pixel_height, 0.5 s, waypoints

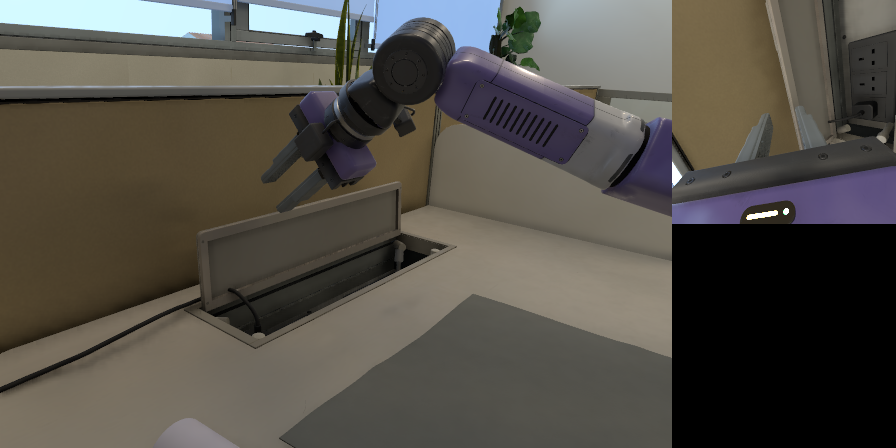R -68 168 690, -58 67 47, 52 74 -42, 35. Camera 316, 1 30 96, 100 -5 0

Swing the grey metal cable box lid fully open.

R274204124500500500500
